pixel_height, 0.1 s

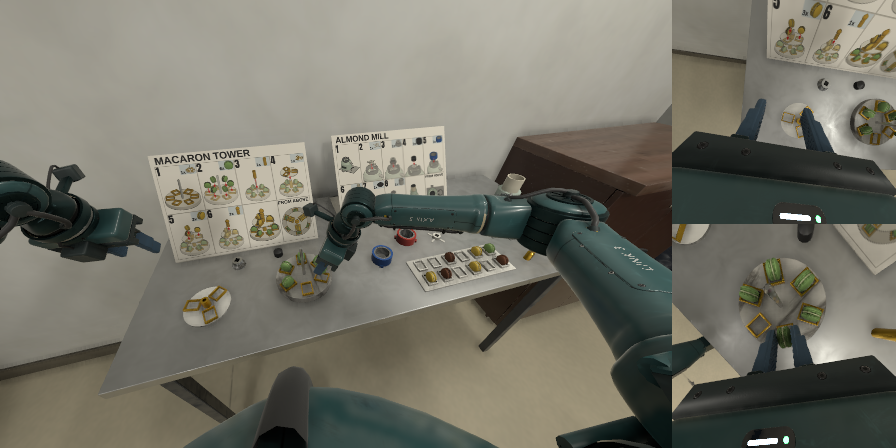R -37 433 364, -38 92 11, 26 -1 97, 20. L -385 312 305, -8 88 46, 99 0 16, 49. Base. Camera 504, 0 63 77, 100 0 0

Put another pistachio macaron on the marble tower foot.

R320265070500500500499 L136248193
